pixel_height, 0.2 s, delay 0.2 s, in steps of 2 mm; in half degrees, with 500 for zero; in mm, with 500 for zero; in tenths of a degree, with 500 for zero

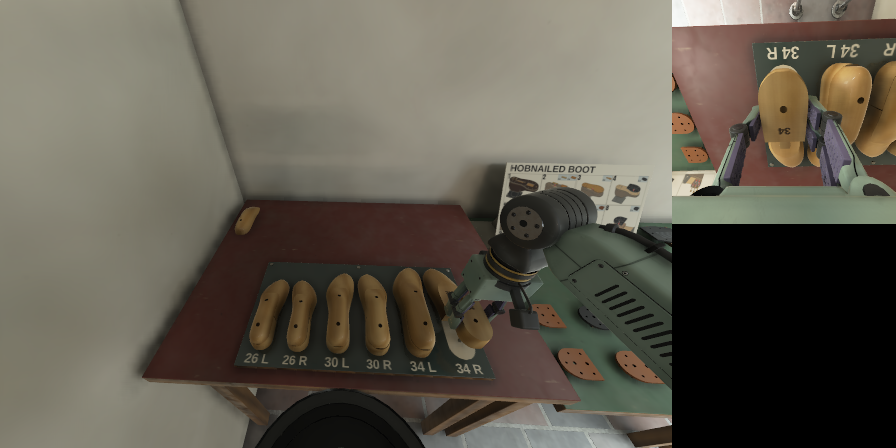R 260 426 221, 0 100 0, -100 0 8, 51. Base. Camera 1352, 0 65 76, 100 0 0

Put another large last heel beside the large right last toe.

R467317458500500500490 B500500500
